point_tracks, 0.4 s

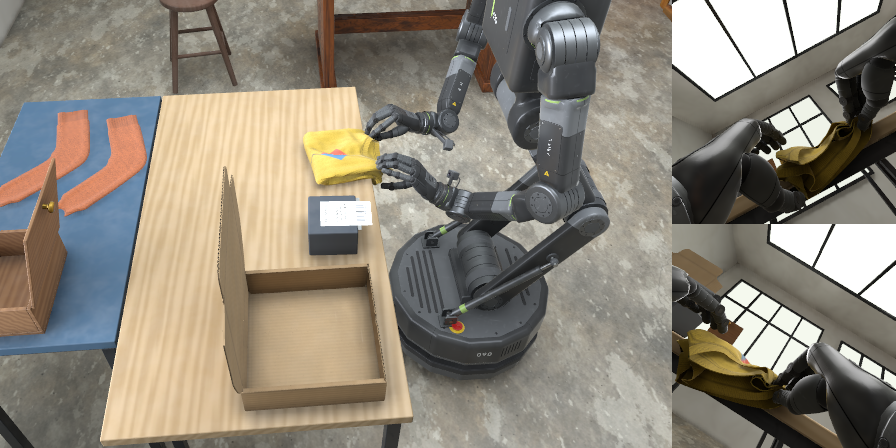R 98 -239 1705, -88 47 7, -36 -55 -75, 0, tips 14 37 126, 22 52 126, 1 51 127, -12 47 121, -27 49 109. L 123 -131 1622, -97 -1 24, 17 69 70, 72, tips 15 -3 125, 21 -90 125, 4 -90 125, -12 -91 122, -28 -92 108. Base. Camera 1088, 0 -69 -73
0: (410.5, 113.2, 1.696)
1: (372.3, 137.1, 1.713)
2: (370.0, 132.2, 1.698)
3: (0.014, 0.037, 0.126)
4: (0.022, 0.052, 0.126)
5: (0.001, 0.051, 0.127)
6: (-0.012, 0.047, 0.121)
7: (-0.027, 0.049, 0.109)
10: (429.8, 171.4, 1.593)
11: (384.9, 185.1, 1.654)
12: (380.7, 158.4, 1.590)
13: (0.015, -0.003, 0.125)
14: (0.021, -0.090, 0.125)
15: (0.004, -0.090, 0.125)
16: (-0.012, -0.091, 0.122)
17: (-0.028, -0.092, 0.108)
base: (0.000, 0.000, 0.000)

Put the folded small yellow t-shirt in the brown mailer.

0: (410.5, 113.2, 1.697)
1: (372.3, 137.1, 1.713)
2: (370.0, 132.3, 1.698)
3: (0.021, 0.081, 0.102)
4: (0.018, 0.028, 0.114)
5: (0.006, 0.037, 0.120)
10: (422.7, 170.9, 1.595)
11: (378.1, 184.7, 1.656)
12: (373.7, 158.0, 1.592)
13: (0.015, -0.004, 0.125)
14: (0.021, -0.090, 0.126)
